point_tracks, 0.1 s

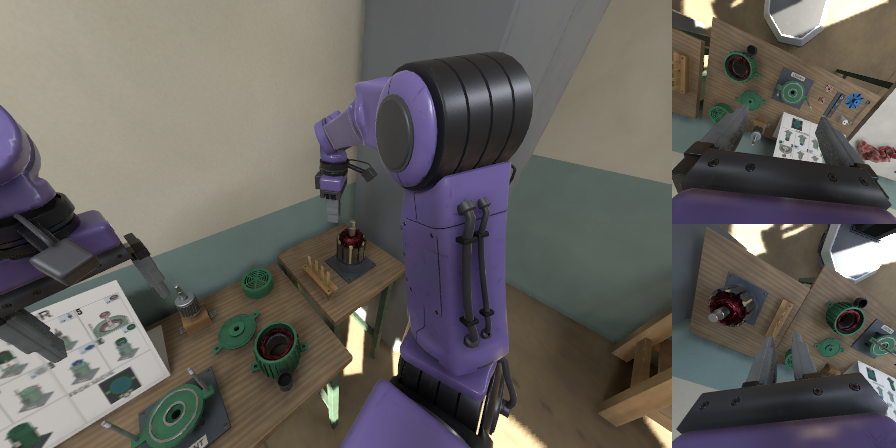R -4 -25 608, -1 81 58, -22 56 -80, 24. L -279 111 279, 0 81 58, -63 46 -63, 94. Base. Camera 670, 0 -81 -58
0: (333.6, 171.7, 0.538)
1: (335.1, 209.5, 0.625)
2: (331.5, 218.1, 0.591)
10: (36.3, 237.7, 0.209)
11: (45.3, 349.2, 0.243)
12: (162.4, 283.5, 0.315)
base: (0.000, 0.000, 0.000)

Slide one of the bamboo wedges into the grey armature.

0: (331.1, 197.9, 0.592)
1: (328.9, 229.2, 0.679)
2: (331.6, 238.3, 0.644)
10: (36.6, 237.7, 0.209)
11: (45.5, 349.2, 0.243)
12: (162.5, 283.5, 0.315)
